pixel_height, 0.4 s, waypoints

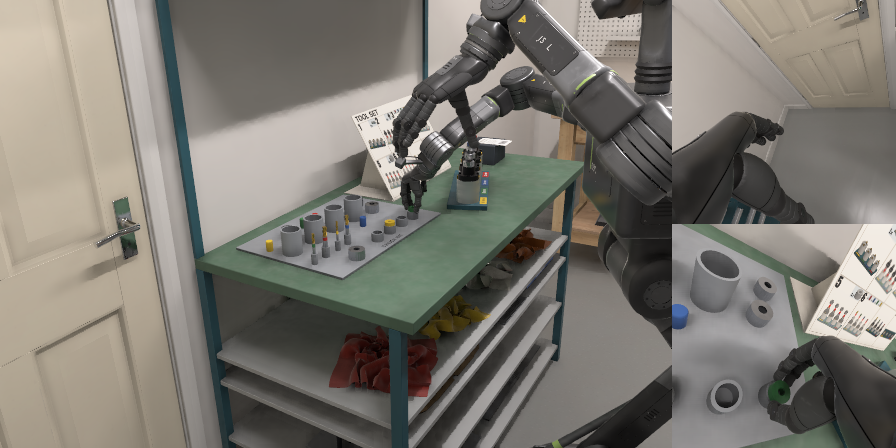R 191 625 1691, 0 100 0, -40 0 92, 24, tips 15 27 125, 24 66 126, 7 66 126, -10 41 66, -21 39 59. L 145 246 943, 0 100 0, 99 0 13, 96, tips 15 12 123, 21 -106 124, 4 -106 125, -13 -107 122, -28 -104 102. Base. Camera 668, -2 37 93, 100 5 0

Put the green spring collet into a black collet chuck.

R412205047500501500482t501516496i499489498m499493497r500500495l501500497 L436143422500501500500 B500501500
